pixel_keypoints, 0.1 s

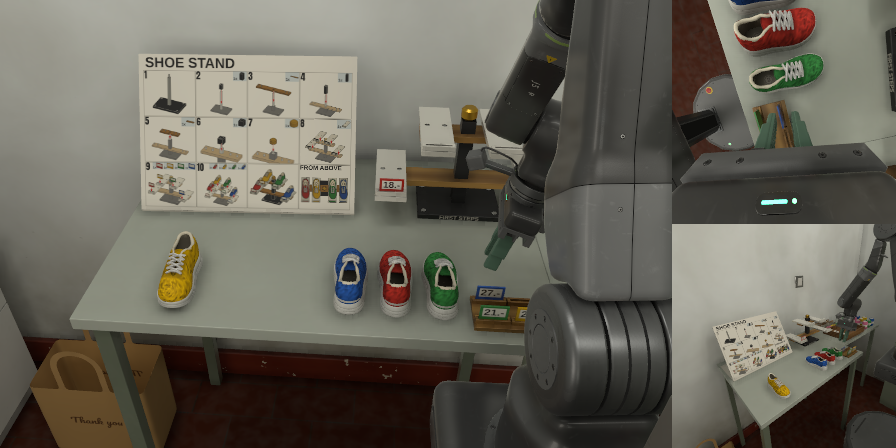R 243 49 925, -24 74 62, 24 -58 78, 21. Base. Camera 687, 0 -80 -60

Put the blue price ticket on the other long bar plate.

R694468502661572498657547499 B500500500
